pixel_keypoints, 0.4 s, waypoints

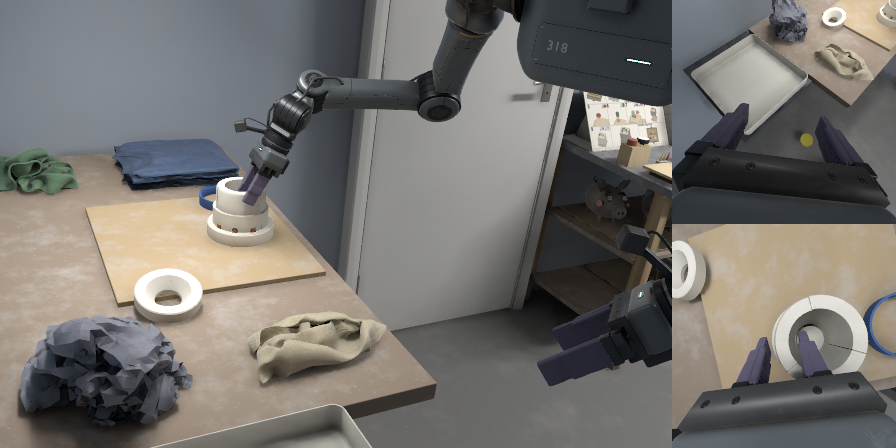R -200 -65 1548, -50 84 20, -35 -41 84, 40. L 255 145 782, -75 45 48, 43 -21 88, 94. Base. Camera 735, 9 -90 -42

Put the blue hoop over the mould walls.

R446344509421417513419403514 L825628501 B500500500
